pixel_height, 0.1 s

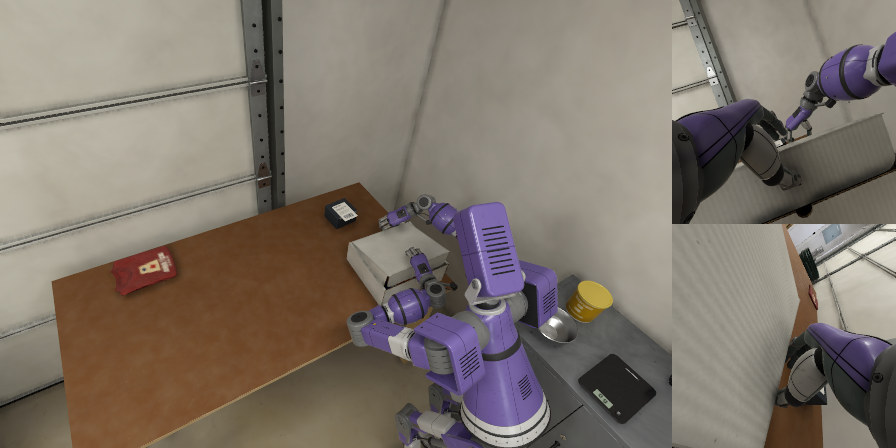R 345 1287 1302, -22 91 37, -91 -5 -42, 45, tips 15 17 125, 21 77 126, 4 76 125, -12 76 122. L 421 1209 1037, 0 71 71, 36 66 -66, 63, tips 15 -8 125, 21 -86 126, 4 -86 125, -13 -87 121. Base. Camera 1390, 5 70 71, 100 -8 0

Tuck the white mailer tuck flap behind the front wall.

R388226102500500500499t501500500i501500500m500500500r500500500 L416261172500500500496t499496500m500500500r500500500 B500500500
